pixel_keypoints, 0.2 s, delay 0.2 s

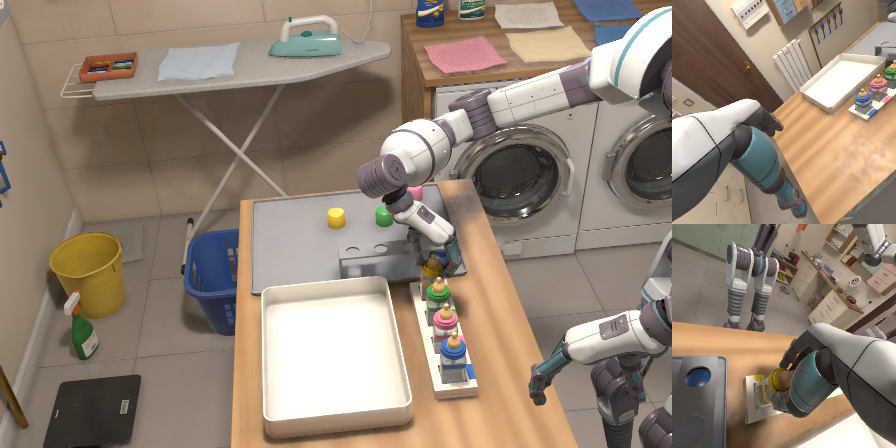R 222 90 1764, 6 79 61, 86 27 -43, 43, tips 21 27 152, 30 91 154, 6 90 154. L 380 250 1154, 6 80 60, 99 3 -14, 119, tips 21 14 152, 30 -130 154, 6 -130 154. Base. Camera 1268, -6 -80 -60

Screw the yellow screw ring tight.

R596497502593548504597568498t502515497i499487498m500495499 L761659501797749501702741501 B500500500
